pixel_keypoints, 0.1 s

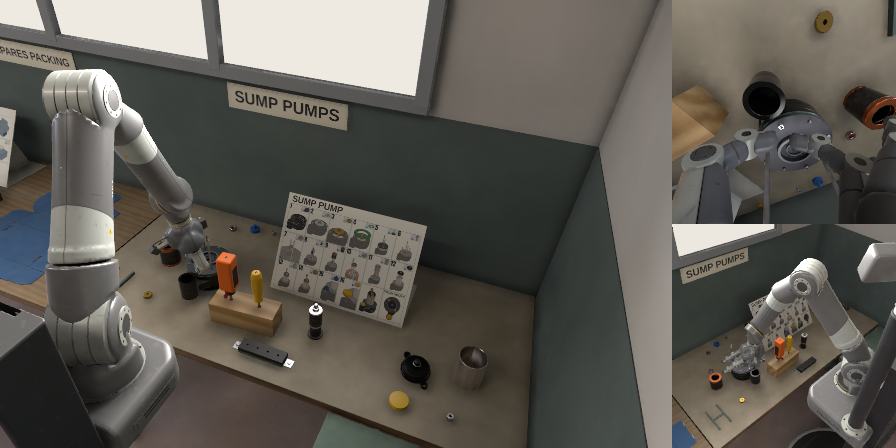R -413 116 1382, 0 67 74, -65 -56 51, 13, tips 0 -19 158, 30 124 157, 0 17 160, -30 124 158. Base. Camera 1029, 4 -81 -59

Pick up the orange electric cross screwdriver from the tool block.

R349511493363557492356545495t500500500i500500500m500500500r500502498
